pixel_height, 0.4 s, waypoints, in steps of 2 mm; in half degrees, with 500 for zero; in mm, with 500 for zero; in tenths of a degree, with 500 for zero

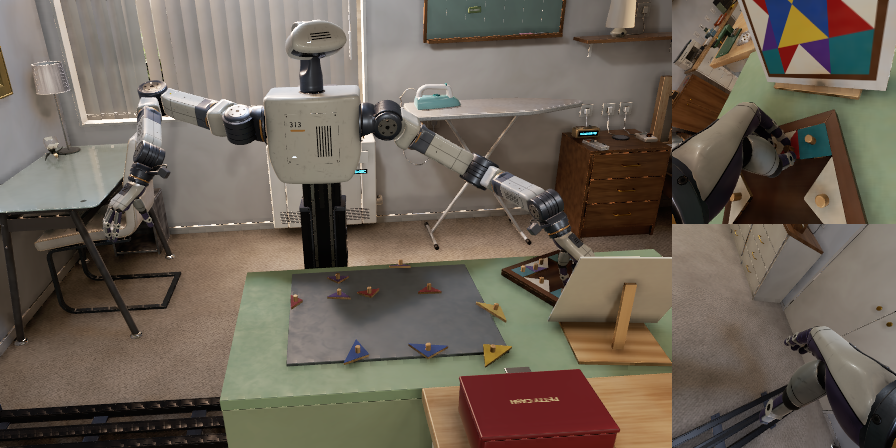R -619 663 1454, 0 100 0, -67 0 -74, 96, tips 15 -12 123, 21 106 124, 4 106 125, -13 107 122, -28 104 102. L 596 794 1285, -1 100 0, -73 -1 68, 2, tips 15 -34 124, 16 -57 126, 6 -44 71, -10 -40 63, -21 -39 56. Base. Camera 1684, -2 42 91, 100 4 0

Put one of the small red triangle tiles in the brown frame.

R131230511 L571283445500500500507t500504500i499495500m500500500r500500500l500500500 B500500500
